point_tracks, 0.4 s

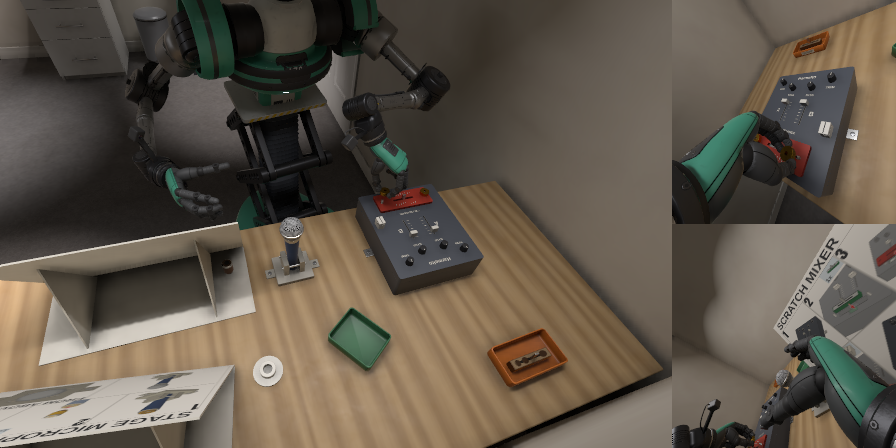R -250 -86 750, 100 -8 -4, 3 76 -65, 96, tips 15 -12 123, 21 106 124, 4 106 125, -13 107 122, -28 104 102. L 127 -88 901, -8 66 75, -91 -35 20, 17, tips 16 -30 124, 23 -63 125, 6 -62 125, -10 -43 56, -22 -42 51. Base. Camera 744, 8 -65 -76
0: (163.9, 187.6, 0.755)
1: (223.4, 165.5, 0.788)
2: (213.1, 202.5, 0.712)
3: (0.015, -0.012, 0.123)
4: (0.021, 0.106, 0.124)
5: (0.004, 0.106, 0.125)
6: (-0.013, 0.107, 0.122)
7: (-0.028, 0.104, 0.102)
10: (394.0, 151.1, 0.811)
11: (377.5, 186.6, 0.905)
12: (391.0, 191.3, 0.897)
13: (0.016, -0.030, 0.124)
14: (0.023, -0.063, 0.125)
15: (0.006, -0.062, 0.125)
16: (-0.010, -0.043, 0.056)
17: (-0.022, -0.042, 0.051)
base: (0.000, 0.000, 0.000)

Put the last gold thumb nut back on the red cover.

0: (164.0, 187.6, 0.755)
1: (223.4, 165.5, 0.788)
2: (213.2, 202.5, 0.712)
10: (392.7, 158.2, 0.826)
11: (379.3, 193.2, 0.918)
12: (387.1, 196.0, 0.914)
13: (0.017, -0.046, 0.119)
14: (0.023, -0.055, 0.123)
15: (0.006, -0.053, 0.121)
17: (-0.021, -0.041, 0.051)
